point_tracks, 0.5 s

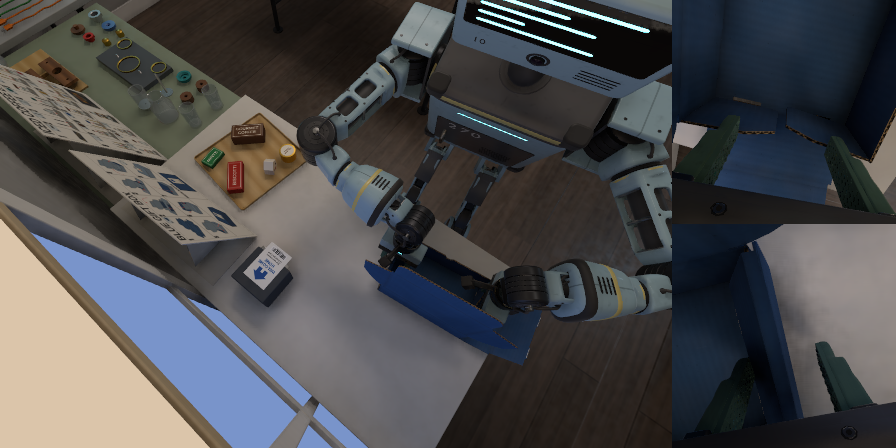R 163 111 903, -9 53 85, -85 -48 21, 54. L 369 207 812, 0 40 92, 53 -78 34, 75. Base. Camera 915, -1 -40 -92
0: (403.9, 242.2, 0.802)
1: (404.2, 269.0, 0.896)
2: (380.9, 255.7, 0.911)
10: (502.6, 294.8, 0.702)
11: (486.6, 288.2, 0.828)
12: (472.8, 320.5, 0.796)
base: (0.000, 0.000, 0.000)

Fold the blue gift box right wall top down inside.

0: (407.2, 238.0, 0.818)
1: (395.2, 266.0, 0.904)
2: (388.9, 262.4, 0.908)
10: (501.7, 295.2, 0.706)
11: (485.9, 288.5, 0.832)
12: (472.2, 320.6, 0.800)
